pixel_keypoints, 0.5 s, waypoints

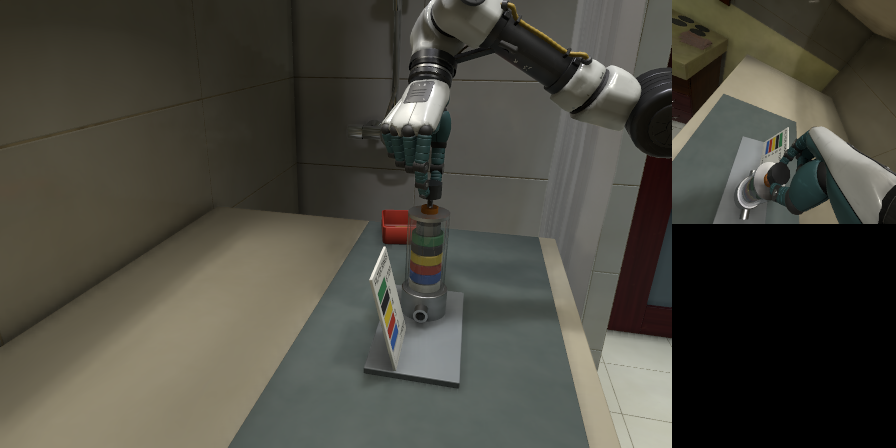R 127 -54 668, 11 95 31, -53 32 -79, 15, tips 15 26 124, 15 66 125, 6 45 63, -10 43 56, -22 42 51. Base. Camera 410, -1 -93 -37

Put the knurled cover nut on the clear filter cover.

R587317507594447498589454515t500512497i502488497m500499500r500500500l501499501 B500500500
